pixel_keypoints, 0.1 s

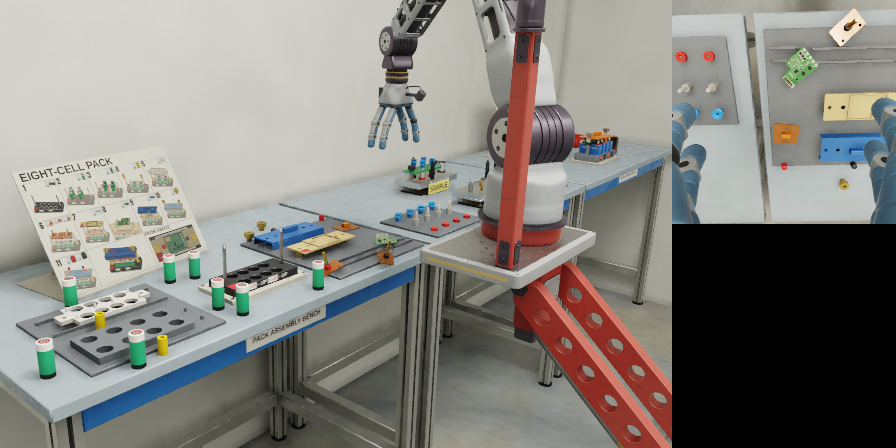R 154 -222 1733, -1 96 29, -67 21 -72, 126, tips 18 -74 147, 18 74 147, -18 74 147, -18 -74 147. Base. Camera 1430, 1 -96 -29

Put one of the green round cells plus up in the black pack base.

R559305500573369500540379500 B500532500
